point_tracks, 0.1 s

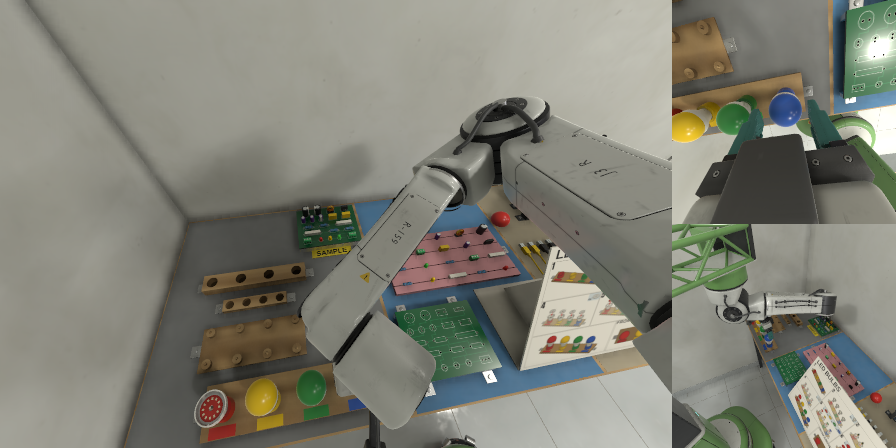R 43 258 425, -2 53 85, 99 -12 10, 65. Base. Camera 616, 0 -64 -77
0: (368.9, 367.5, 0.323)
1: (335.5, 373.4, 0.420)
2: (382.4, 364.7, 0.429)
base: (0.000, 0.000, 0.000)

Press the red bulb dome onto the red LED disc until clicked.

0: (367.6, 329.7, 0.332)
1: (335.5, 342.6, 0.431)
2: (381.9, 337.2, 0.437)
